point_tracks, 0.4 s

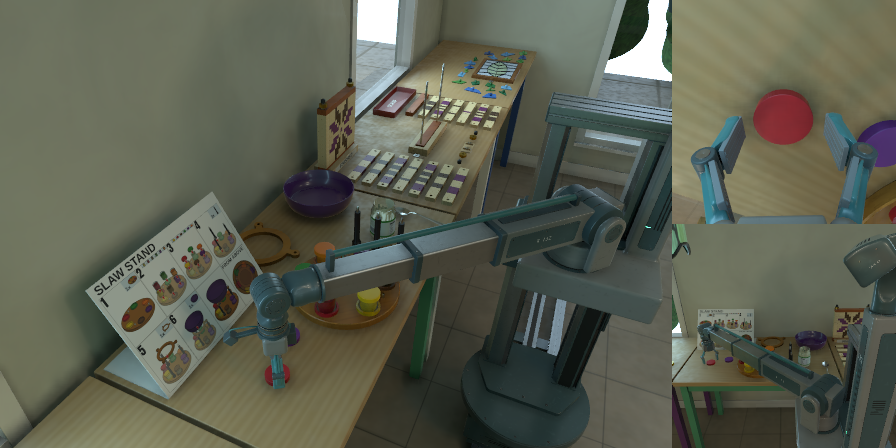R -134 331 1172, 0 82 57, -19 -56 80, 75. Base. Camera 971, 0 -82 -58
0: (272.7, 331.4, 1.103)
1: (278.4, 385.3, 1.134)
2: (274.1, 352.2, 1.210)
base: (0.000, 0.000, 0.000)

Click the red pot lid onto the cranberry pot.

0: (273.1, 334.6, 1.109)
1: (278.6, 388.1, 1.140)
2: (274.4, 355.0, 1.216)
